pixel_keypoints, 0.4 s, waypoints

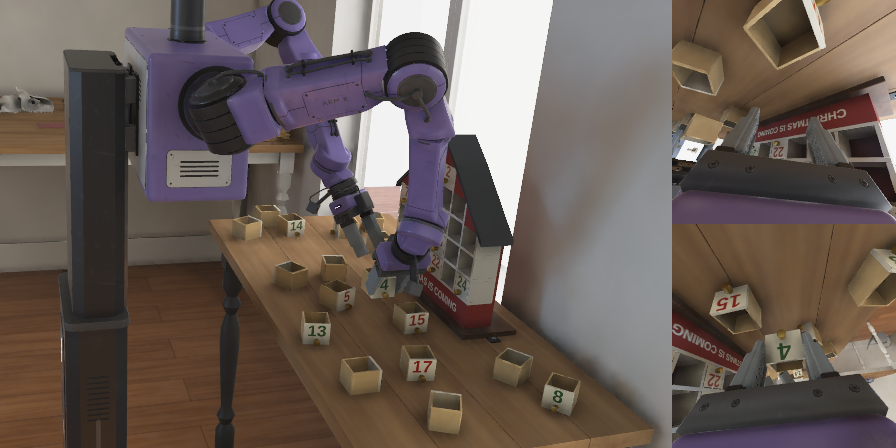R 96 120 1604, -28 58 77, -93 4 -37, 49. L 75 49 1804, 42 91 0, 53 -24 82, 66. Base. Camera 1505, 9 -94 -33

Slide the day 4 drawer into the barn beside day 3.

R564498530574553521546546540 L500446534527519513494524529 B500500500
